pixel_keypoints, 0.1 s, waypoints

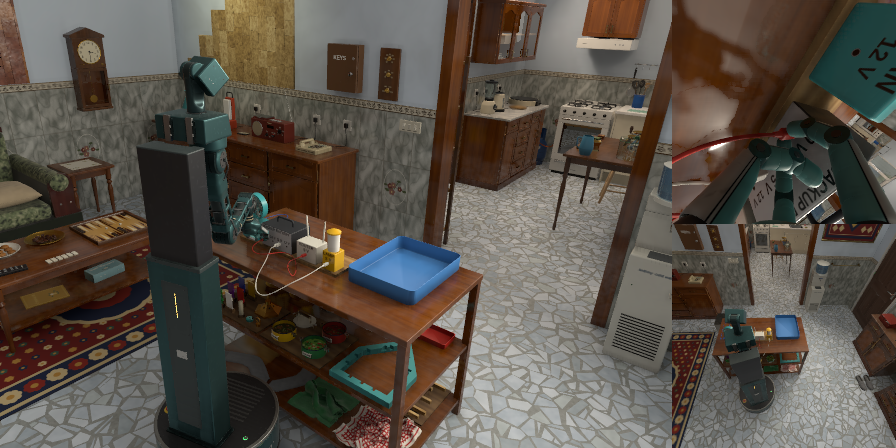R -354 74 2341, 37 55 75, 51 -79 34, 21, tips 0 30 106, 11 6 149, -12 7 150. Base. Camera 1040, 3 -92 -39

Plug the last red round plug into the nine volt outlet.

R415500504424527503430513505t500500500i477486483m523486483 B500500500
